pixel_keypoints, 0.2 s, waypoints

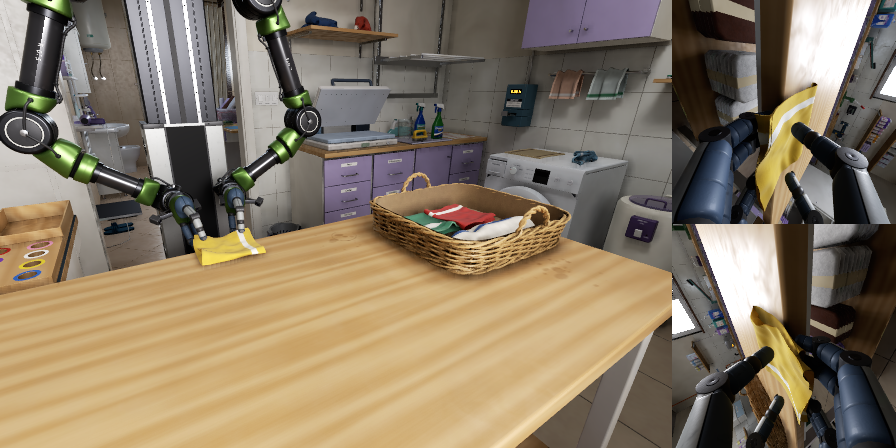R -346 42 896, 60 71 -38, -28 63 73, 22, tips 0 -20 145, 12 19 146, -12 19 147. L -260 21 946, 30 78 -55, 28 -63 -73, 19, tips 0 17 146, 12 -18 147, -12 -19 147. Base. Camera 1263, 0 -93 -36

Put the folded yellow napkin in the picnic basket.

R346476503366518507366529500t500505500i500496500m500495500 L398463503405507507404517499t500494500i500506500m500506500 B500500500
